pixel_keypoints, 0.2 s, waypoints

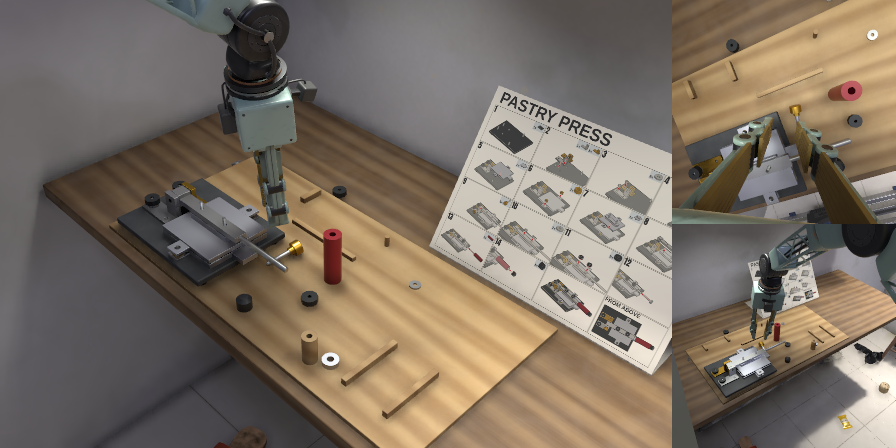R -102 -34 1259, 4 70 71, 26 68 -69, 40. Base. Camera 844, 0 -80 -60

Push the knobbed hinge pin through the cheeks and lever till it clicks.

R445411505445472505461505510 B500500500
